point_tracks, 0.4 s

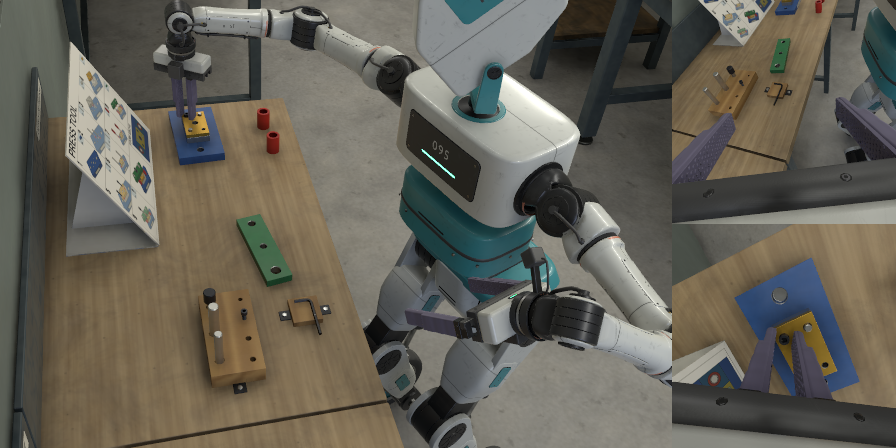R -371 -277 1983, -6 74 67, 95 26 -19, 21. L 174 122 1274, -56 -3 83, 79 -32 53, 128. Base. Camera 1220, 6 -73 -68
0: (182.0, 69.6, 1.903)
1: (177.8, 109.6, 1.987)
2: (192.8, 113.3, 1.980)
10: (499.7, 308.5, 1.175)
11: (476.8, 283.0, 1.313)
12: (410.1, 317.1, 1.235)
base: (0.000, 0.000, 0.000)

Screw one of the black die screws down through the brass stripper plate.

0: (181.8, 69.6, 1.903)
1: (177.5, 113.4, 1.975)
2: (193.0, 109.5, 1.992)
